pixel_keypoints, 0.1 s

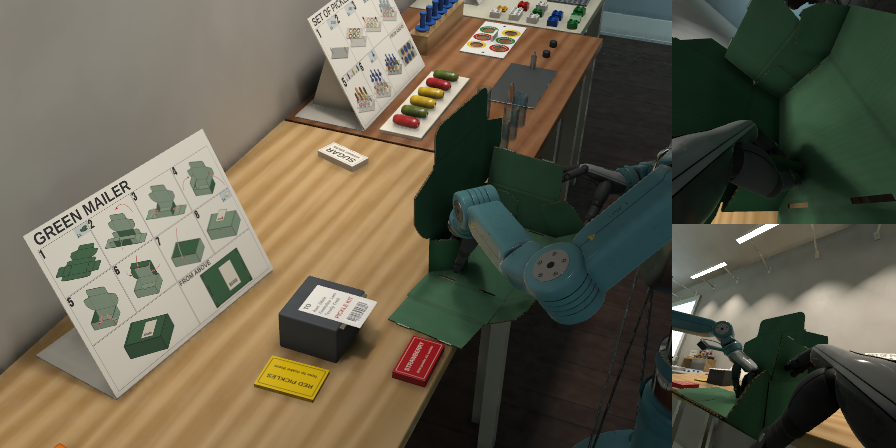R 462 -35 1842, -69 70 -20, -68 -71 -15, 96, tips 15 -12 123, 21 106 124, 4 107 125. L 231 74 1769, -18 81 56, -10 55 -83, 0, tips 18 -37 125, 19 -49 123, 5 -47 122. Base. Camera 1912, 0 -83 -55

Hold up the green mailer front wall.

R769421492745512494709446497t500501500i500499501m501500500 L635484501618564501618555501t505473489i500519489m500506497 B500500500
